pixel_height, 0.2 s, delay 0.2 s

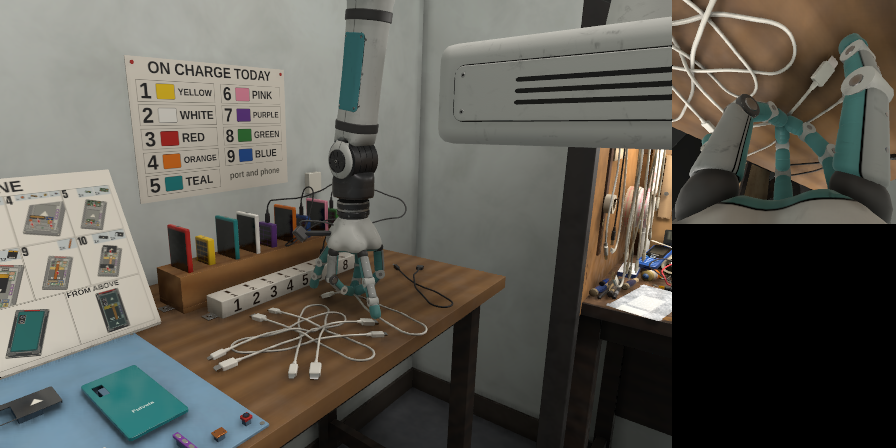R 30 323 799, 0 100 0, 80 0 59, 0, tips 0 -7 135, 90 -29 145, 5 4 136, -6 5 135, -100 -32 140. Base. Camera 354, 0 23 97, 100 1 0

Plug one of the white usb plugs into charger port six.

R367305015500500500507t500518482i499501501m487485484r511487485l500500500 B500500500
